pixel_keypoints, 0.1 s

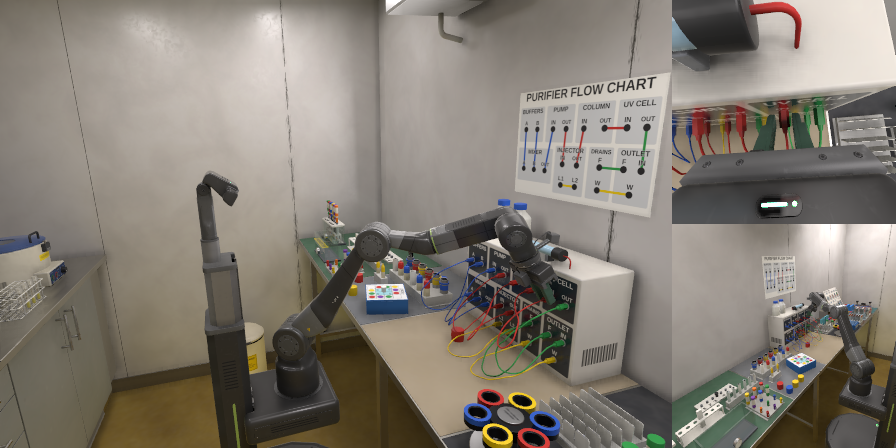R 561 195 1060, 53 78 33, 26 22 -94, 23. Base. Camera 683, -4 -97 -23

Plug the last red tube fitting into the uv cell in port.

R689555498 B500500500
